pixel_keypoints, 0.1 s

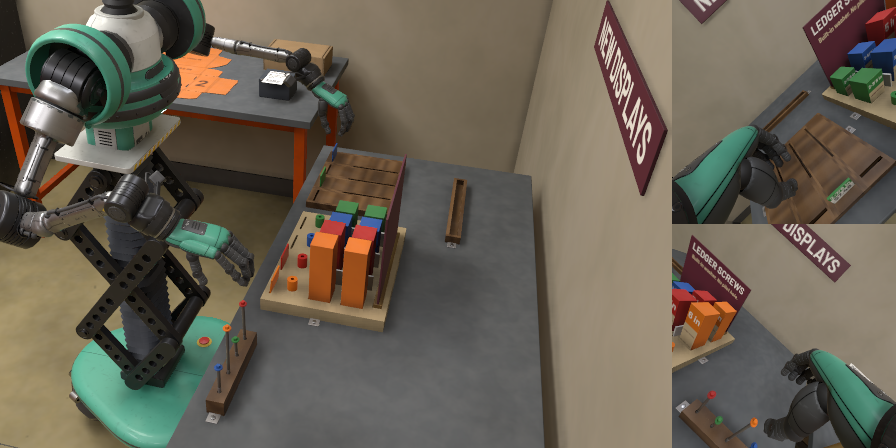R -200 92 1190, 20 82 54, 98 -16 -12, 65, tips 15 6 125, 21 87 126, 4 87 125, -12 87 122, -27 89 109. L -3 -270 1914, 6 86 51, -92 -15 37, 25, tips 15 -27 125, 21 -67 126, 4 -67 125, -13 -67 122, -27 -69 110. Base. Camera 1804, 5 -83 -56

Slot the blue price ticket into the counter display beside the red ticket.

R368493500365580500413569500t500499500i500499500m500500500r500500500l500500500 L494298527493355527504356528t500500500i500500500m500500500r500500500l500500500 B500500500
